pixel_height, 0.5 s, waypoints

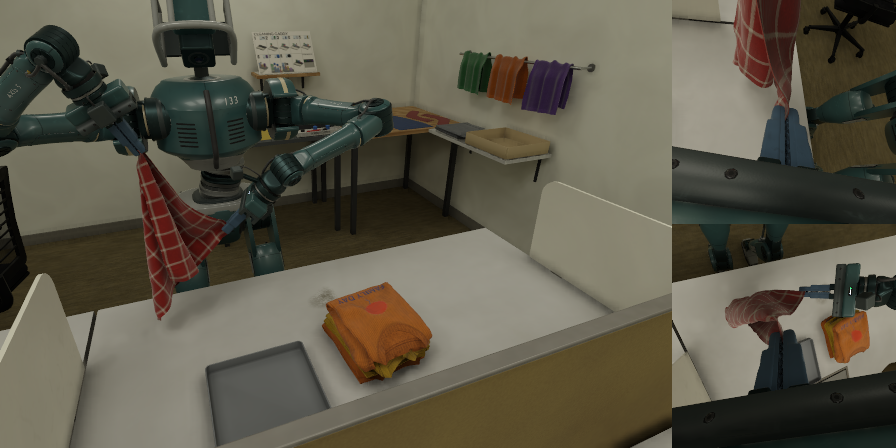R -401 235 793, 32 89 32, 86 -42 30, 2. L -265 460 878, -73 69 -4, -10 -6 99, 2. Base. Camera 706, 0 46 89, 100 0 0

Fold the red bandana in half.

R129151461500533512502 L235215269503495483498 B500500500
